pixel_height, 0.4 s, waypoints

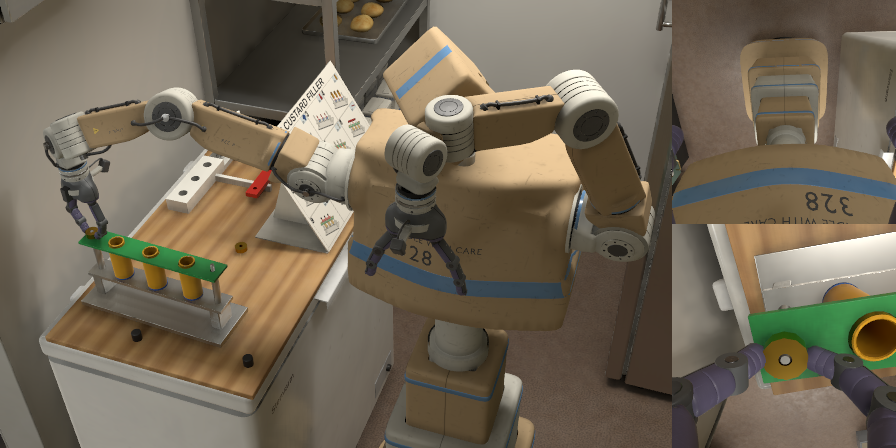R -587 1195 1501, 0 100 0, 81 0 -59, 22, tips 0 -19 145, 0 20 146. L 77 955 1049, 0 100 0, -93 0 36, 126, tips 0 75 146, 0 -74 147. Base. Camera 1390, -3 63 78, 100 5 0

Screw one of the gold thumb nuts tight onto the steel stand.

R090229196500501500499t500498500i500502500 L415276435500500500500 B501500500
